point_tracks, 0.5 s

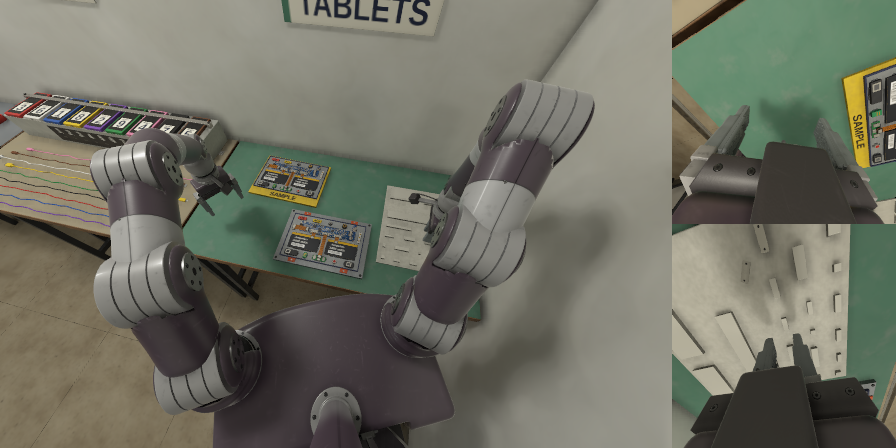R 293 32 757, -1 52 85, -29 82 -50, 26. L -363 -71 785, 0 52 86, 75 -57 34, 94. Base. Camera 719, 0 -52 -85
0: (443.1, 212.0, 0.654)
1: (428.6, 227.2, 0.768)
2: (427.2, 239.4, 0.745)
10: (207.6, 176.4, 0.683)
11: (239.7, 192.2, 0.805)
12: (208.2, 211.0, 0.766)
base: (0.000, 0.000, 0.000)

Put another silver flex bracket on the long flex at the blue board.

0: (474.5, 212.1, 0.664)
1: (459.3, 228.7, 0.775)
2: (452.4, 237.9, 0.758)
10: (207.7, 176.4, 0.683)
11: (239.7, 192.2, 0.805)
12: (208.3, 211.0, 0.766)
